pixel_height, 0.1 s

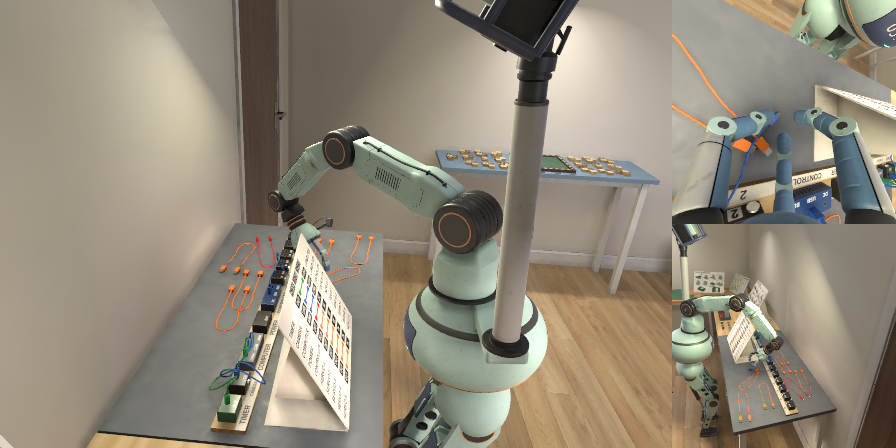R -11 758 1350, 52 73 -43, -43 -21 -88, 27, tips 0 -22 147, 18 11 147, -19 11 147. Base. Camera 843, 2 41 91, 100 -4 0

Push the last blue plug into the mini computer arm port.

R324276055491490504500i500500500m499500500 B500500500
